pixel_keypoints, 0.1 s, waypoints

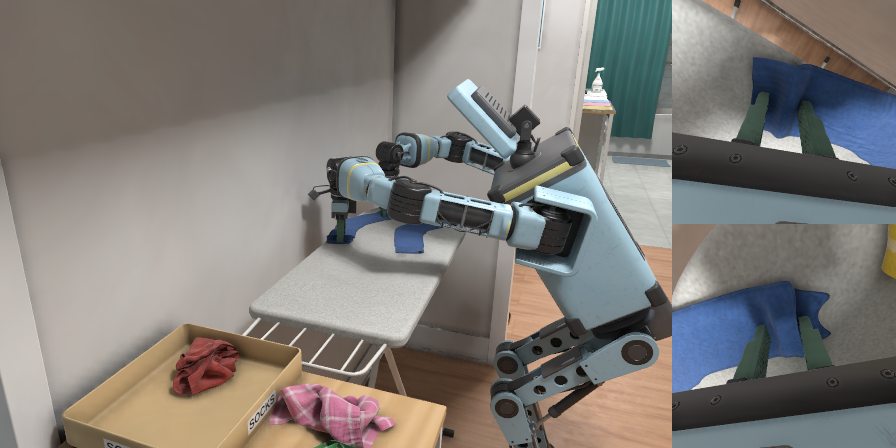R 180 -39 1866, 1 95 32, 89 -16 43, 32. L 16 36 1653, 0 94 33, 12 -33 94, 33. Base. Camera 1466, -1 -95 -33

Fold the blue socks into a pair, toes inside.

R550433500544485501554482498 L504461504505513502504520507 B500499500
